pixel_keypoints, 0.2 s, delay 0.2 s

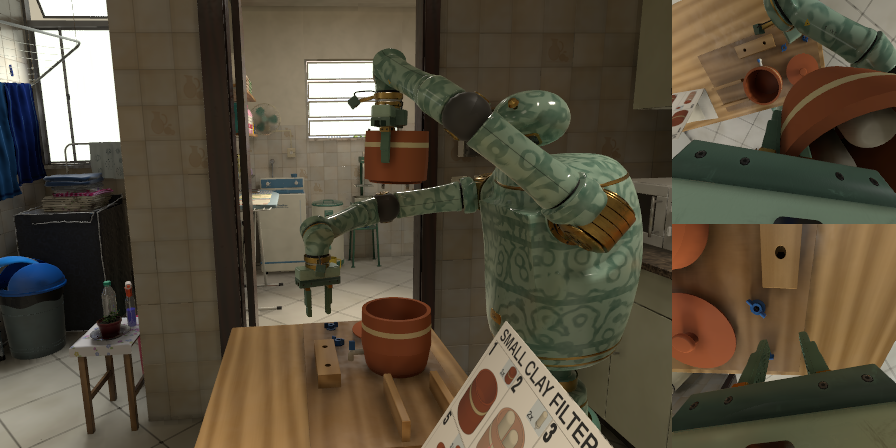R -46 229 1232, 2 98 18, -94 8 -35, 42. L 123 -161 1129, -1 99 15, 41 -13 90, 10. Base. Camera 540, -2 -98 -18

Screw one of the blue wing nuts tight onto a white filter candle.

R499565481511628480489633482 L551322496551397496548397504 B500500500
